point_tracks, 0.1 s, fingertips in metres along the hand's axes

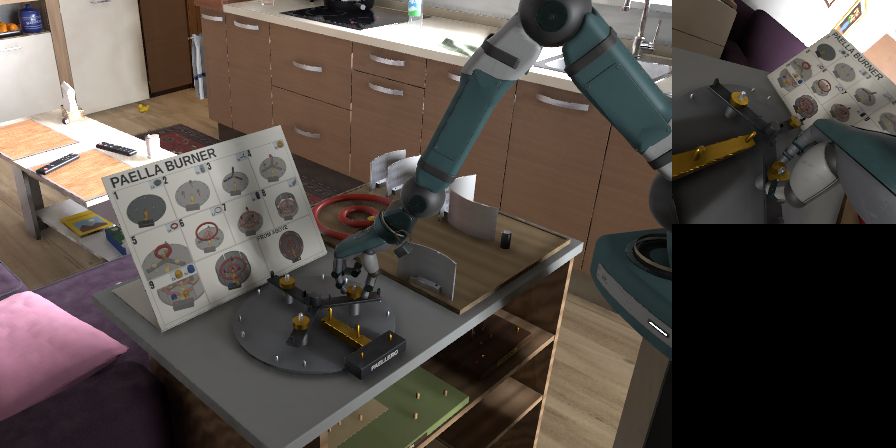R 34 123 1252, -1 89 46, -94 -17 30, 13, tips 15 27 124, 16 66 125, 7 44 69. Base. Camera 751, 1 -89 -46
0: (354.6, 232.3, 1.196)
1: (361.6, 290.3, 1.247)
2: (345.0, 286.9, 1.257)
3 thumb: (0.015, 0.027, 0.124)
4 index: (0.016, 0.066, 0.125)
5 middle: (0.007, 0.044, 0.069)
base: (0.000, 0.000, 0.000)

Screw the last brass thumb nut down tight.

0: (354.7, 232.3, 1.195)
1: (362.1, 290.4, 1.246)
2: (344.9, 286.8, 1.256)
3 thumb: (0.017, 0.024, 0.124)
4 index: (0.015, 0.068, 0.125)
